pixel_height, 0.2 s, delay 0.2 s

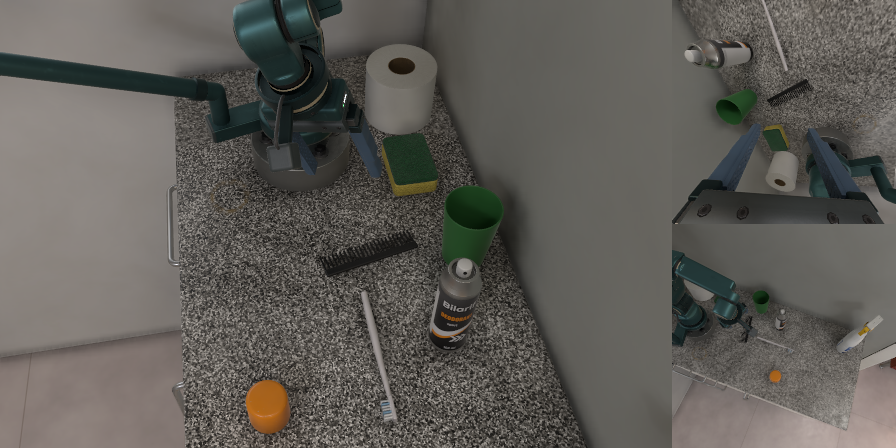R 2 551 525, 28 94 20, -94 22 27, 68. Camera 735, -1 78 62, 100 1 0

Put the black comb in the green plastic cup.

R327194143524530491493
